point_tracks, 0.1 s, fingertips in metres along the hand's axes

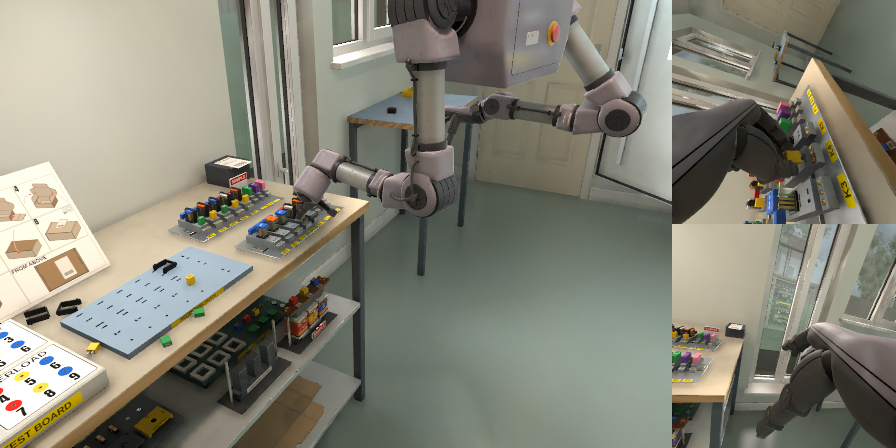R 301 -270 1548, -56 72 40, -52 -69 50, 96, tips 15 -12 123, 26 105 124, 5 106 125, -16 106 122, -40 102 103. L -95 -39 1436, -43 57 70, -34 62 -71, 7, tips 15 -26 126, 21 -54 124, 5 -43 115, -11 -40 66, -27 -38 59. Base. Camera 655, -3 -90 -44
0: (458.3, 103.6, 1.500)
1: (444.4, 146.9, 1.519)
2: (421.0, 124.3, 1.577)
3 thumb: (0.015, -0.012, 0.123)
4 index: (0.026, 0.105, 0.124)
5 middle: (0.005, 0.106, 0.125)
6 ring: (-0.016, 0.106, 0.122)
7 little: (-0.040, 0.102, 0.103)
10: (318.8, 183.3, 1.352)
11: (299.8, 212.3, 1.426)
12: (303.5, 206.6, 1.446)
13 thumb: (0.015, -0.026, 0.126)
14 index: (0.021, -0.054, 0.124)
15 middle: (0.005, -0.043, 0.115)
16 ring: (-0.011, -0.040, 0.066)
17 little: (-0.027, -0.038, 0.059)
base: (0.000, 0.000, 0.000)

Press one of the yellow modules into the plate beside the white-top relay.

0: (458.3, 103.6, 1.500)
1: (444.5, 146.9, 1.519)
2: (421.1, 124.2, 1.577)
10: (319.4, 184.7, 1.353)
11: (300.6, 212.9, 1.430)
12: (303.3, 208.7, 1.444)
13 thumb: (0.017, -0.039, 0.124)
14 index: (0.020, -0.044, 0.121)
15 middle: (0.005, -0.044, 0.114)
16 ring: (-0.012, -0.040, 0.066)
